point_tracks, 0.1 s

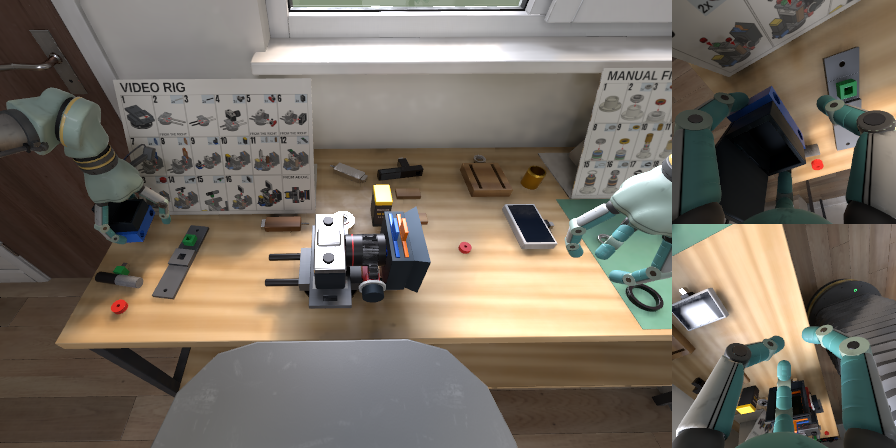R 392 46 456, 0 65 76, -75 50 -43, 32, tips 0 -8 147, 28 16 147, -27 16 147. L -418 -9 665, 0 65 76, 100 -6 5, 88, tips 0 50 147, 47 -25 147, -47 -25 147. Base. Head -1 49. Camera 566, 0 -65 -76
0: (668.9, 195.4, 0.365)
1: (608.4, 244.8, 0.467)
2: (594.9, 263.7, 0.445)
3: (0.000, -0.008, 0.147)
4: (0.028, 0.016, 0.147)
5: (-0.027, 0.016, 0.147)
10: (109.2, 176.2, 0.574)
11: (165.9, 217.5, 0.668)
12: (114.3, 220.5, 0.663)
13: (0.000, 0.050, 0.147)
14: (0.047, -0.025, 0.147)
15: (-0.047, -0.025, 0.147)
base: (0.000, 0.000, 0.000)
head: (-0.018, 0.860)

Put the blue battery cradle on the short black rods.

0: (669.1, 195.3, 0.365)
1: (608.6, 244.7, 0.467)
2: (595.0, 263.8, 0.445)
4: (0.027, 0.016, 0.146)
10: (120.0, 182.2, 0.567)
11: (172.8, 217.5, 0.671)
12: (126.0, 232.1, 0.645)
13: (0.000, 0.049, 0.147)
14: (0.012, -0.020, 0.140)
15: (-0.011, -0.020, 0.140)
